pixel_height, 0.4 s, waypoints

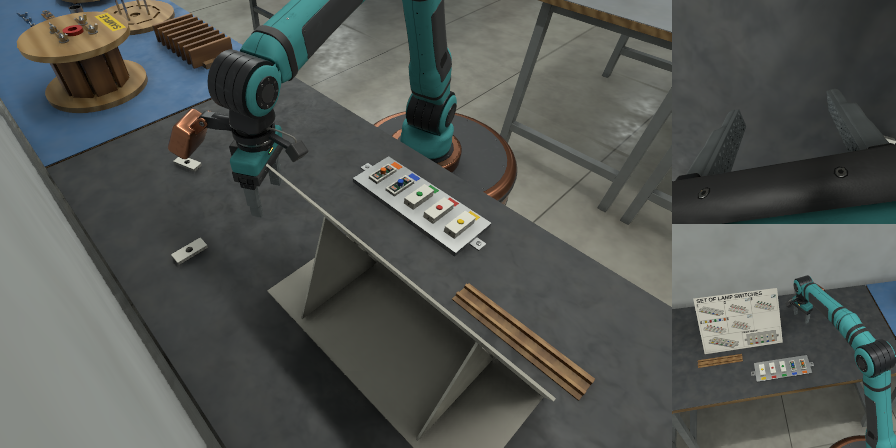R -138 550 580, 1 100 0, -30 0 -96, 78. Base. Camera 636, -1 74 67, 100 1 0

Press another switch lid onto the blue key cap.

R185226069500558501500
